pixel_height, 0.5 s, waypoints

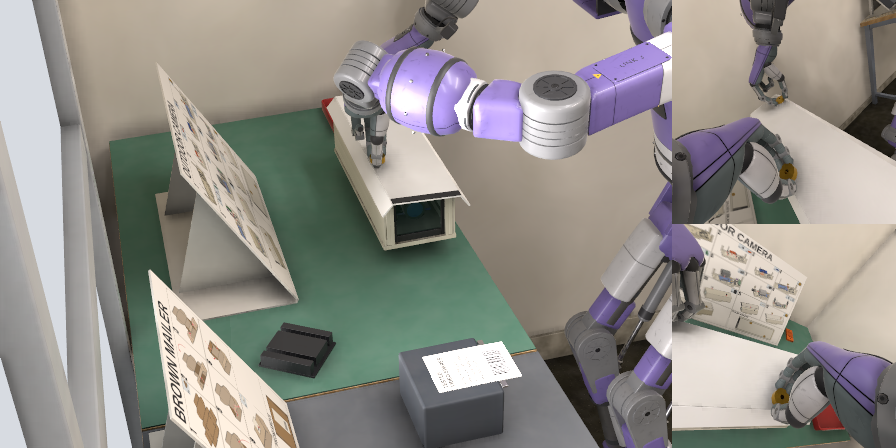R 59 834 1744, 0 100 0, -98 0 21, 19, tips 15 28 124, 24 63 125, 6 62 125, -10 41 65. L 14 833 1538, 0 100 0, 2 0 -100, 19, tips 15 -29 124, 25 -63 126, 7 -62 125, -10 -40 65. Base. Camera 959, -3 53 85, 100 6 0

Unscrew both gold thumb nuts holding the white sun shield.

R398097125500394500484t501516496i499494498m499493497r500500496 L376153126500394500485t502485496i498508498m499508497r500500494 B500500500
